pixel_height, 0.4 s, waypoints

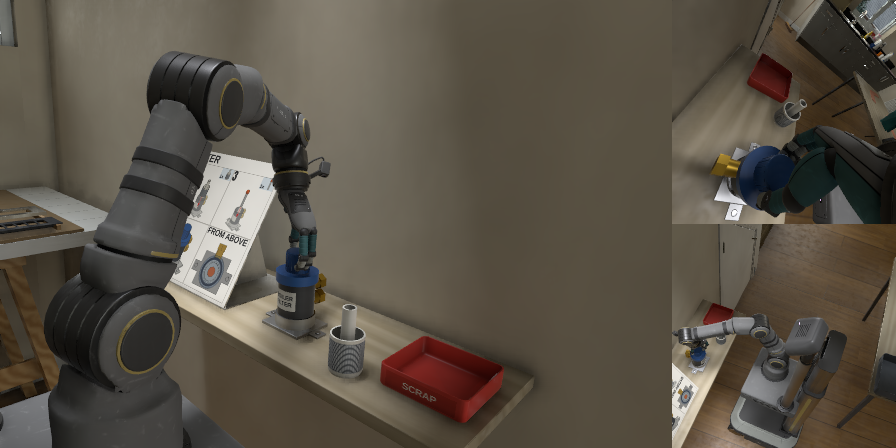R -47 275 833, -11 96 24, 37 26 -89, 45, tips 13 8 105, 18 65 105, 4 66 105. Base. Camera 407, 2 25 97, 100 -7 0

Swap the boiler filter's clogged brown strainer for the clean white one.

R298257129500500500477t501525495i499484497m500489497 B500500500
